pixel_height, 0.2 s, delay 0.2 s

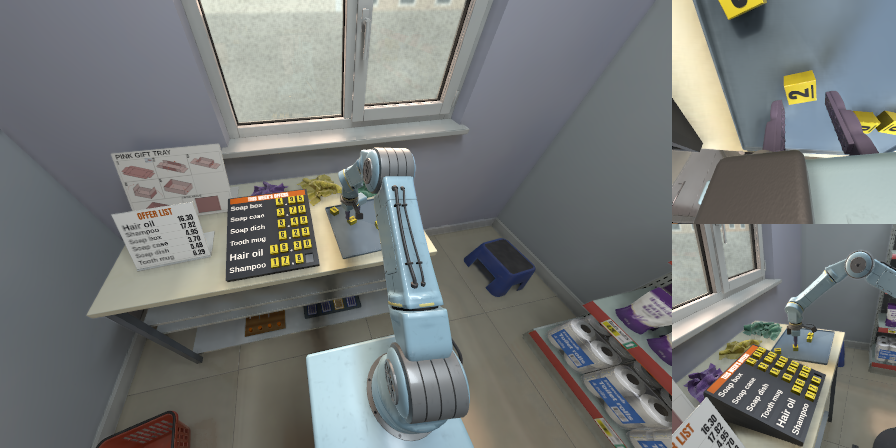R 55 678 686, 0 100 0, 83 0 56, 41. Camera 732, 0 73 69, 100 0 0

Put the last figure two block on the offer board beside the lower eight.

R348216051500500500500
